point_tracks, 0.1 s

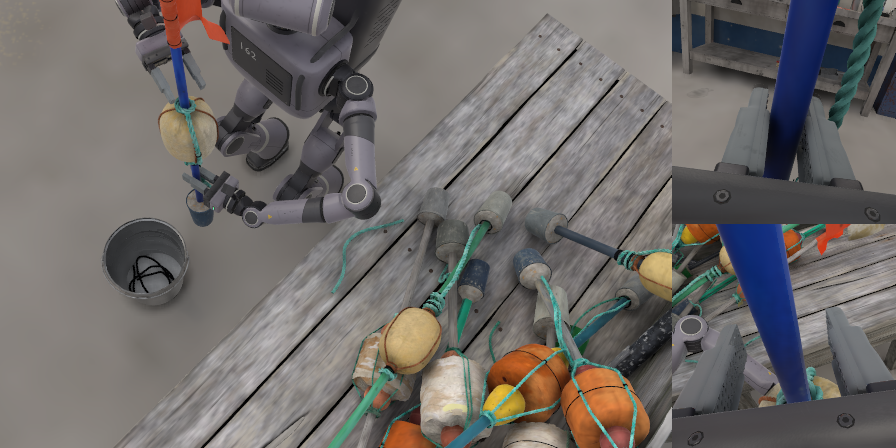R -312 -279 1389, 49 87 7, -81 49 -32, 60. L -385 -135 1778, -84 -53 9, 52 -76 39, 25. Camera 2450, 11 -39 -91
0: (155.0, 37.5, 1.381)
1: (201.5, 80.6, 1.402)
2: (167.5, 96.9, 1.376)
10: (227.5, 195.8, 1.767)
11: (195.1, 166.0, 1.787)
12: (184.9, 178.3, 1.769)

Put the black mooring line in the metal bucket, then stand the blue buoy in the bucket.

0: (155.2, 36.9, 1.381)
1: (193.2, 84.0, 1.395)
2: (176.2, 92.1, 1.382)
10: (227.5, 195.1, 1.764)
11: (192.3, 168.5, 1.779)
12: (187.6, 174.1, 1.771)
